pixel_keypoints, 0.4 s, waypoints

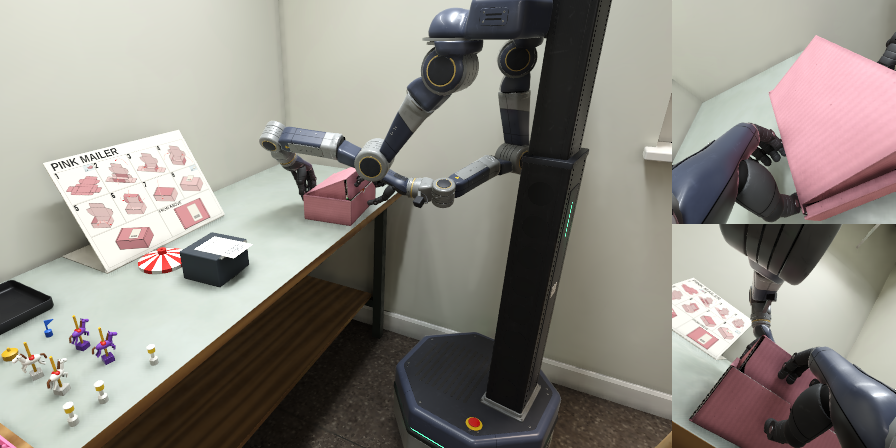R 90 -98 1351, -75 39 53, -53 -84 -13, 54, tips 15 12 124, 24 80 126, 6 82 125, -10 40 66, -21 39 60. L -89 -99 1401, 18 93 33, -33 38 -87, 51, tips 15 -14 125, 21 -80 125, 4 -80 125, -12 -81 122, -27 -83 109. Base. Camera 1324, -2 -91 -41

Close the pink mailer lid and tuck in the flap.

R561432504536475505523442504t500500500i500502500m500499500l500500499 L464398500467459497476446503t501500499i500500500m500500500r500500500l500500500 B500500500
